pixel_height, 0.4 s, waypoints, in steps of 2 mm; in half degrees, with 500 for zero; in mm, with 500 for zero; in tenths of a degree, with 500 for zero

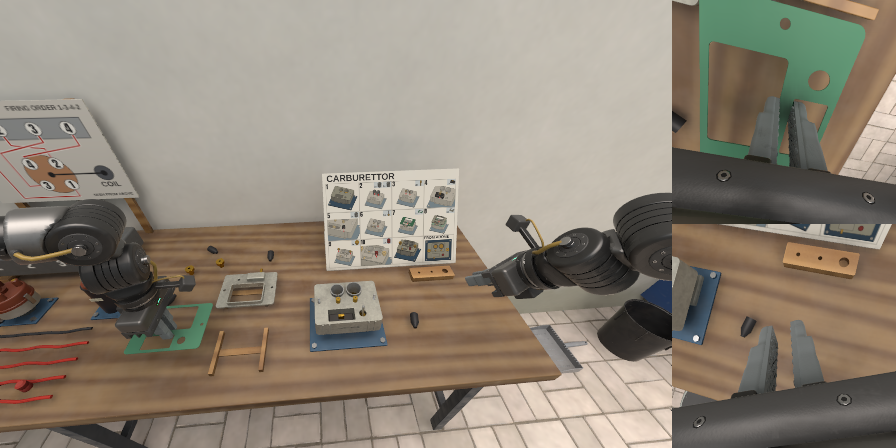R 304 441 351, -28 82 50, 87 0 49, 14. L -373 541 288, 0 100 0, 9 0 -100, 10. Base. Camera 1477, 0 63 77, 100 0 0

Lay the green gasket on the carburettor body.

R475278518 L206299497500500500490 B500500500
